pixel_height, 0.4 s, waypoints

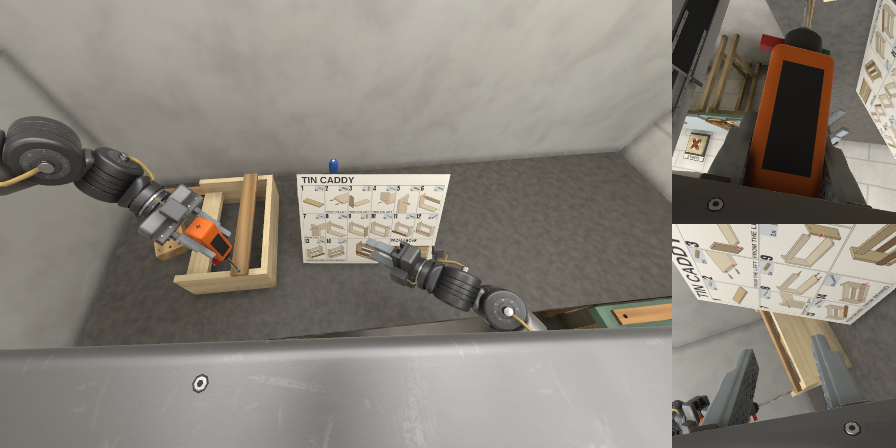R 95 571 276, -74 34 58, 26 94 -21, 44. L -248 455 236, 70 65 -30, 39 0 92, 42. Base. Camera 765, 0 85 53, 100 0 0

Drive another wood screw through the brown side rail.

R372249194500500500500 L217243303500501500490 B500500500
